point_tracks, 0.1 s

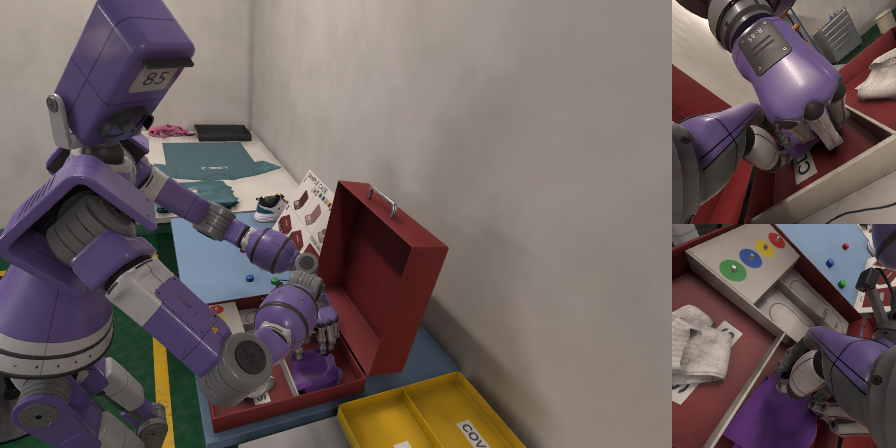R -100 331 1054, 13 98 14, -40 -7 91, 1, tips 13 37 124, 24 52 126, 5 53 125, -10 42 58. L -29 324 1084, 13 98 14, -40 -7 91, 0, tips 15 -43 123, 24 -54 126, 5 -46 122, -10 -42 58. Base. Camera 806, 10 -89 -44
0: (288.5, 308.3, 1.038)
1: (296.9, 354.8, 1.045)
2: (294.3, 351.9, 1.064)
3: (0.013, 0.037, 0.124)
4: (0.024, 0.052, 0.126)
5: (0.005, 0.053, 0.125)
6: (-0.010, 0.042, 0.058)
10: (317.4, 303.3, 1.068)
11: (322.3, 345.9, 1.093)
12: (325.2, 348.6, 1.075)
13: (0.015, -0.043, 0.123)
14: (0.024, -0.054, 0.126)
15: (0.005, -0.046, 0.122)
16: (-0.010, -0.042, 0.058)
base: (0.000, 0.000, 0.000)

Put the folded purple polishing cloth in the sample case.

0: (288.0, 305.2, 1.039)
1: (298.4, 354.1, 1.031)
2: (291.9, 346.7, 1.079)
3: (0.015, 0.022, 0.124)
4: (0.025, 0.071, 0.126)
5: (0.007, 0.072, 0.125)
6: (-0.010, 0.040, 0.066)
10: (316.9, 300.8, 1.069)
11: (319.6, 341.3, 1.110)
12: (327.2, 348.3, 1.062)
13: (0.015, -0.021, 0.124)
14: (0.024, -0.072, 0.125)
15: (0.006, -0.072, 0.125)
16: (-0.010, -0.040, 0.065)
